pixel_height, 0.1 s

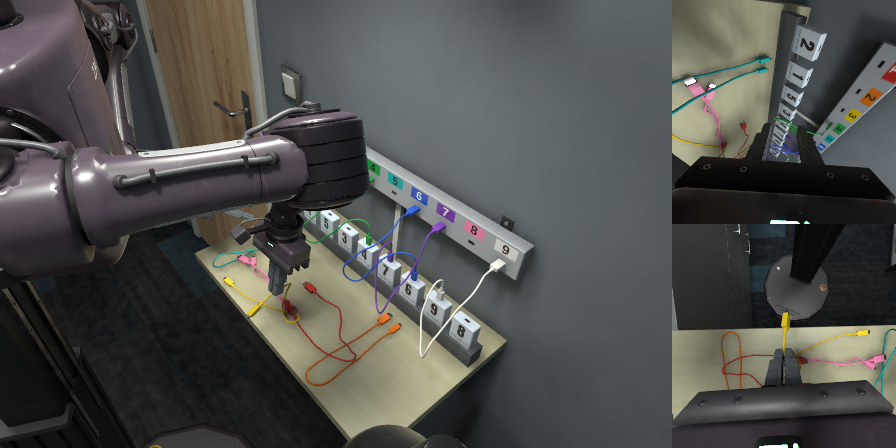R -115 667 622, -16 98 -14, -67 0 74, 2. L -189 644 845, 87 48 9, 40 -80 46, 36. Base. Camera 796, 0 63 77, 100 0 0

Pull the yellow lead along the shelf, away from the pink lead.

R288295123501459500498 L251206152
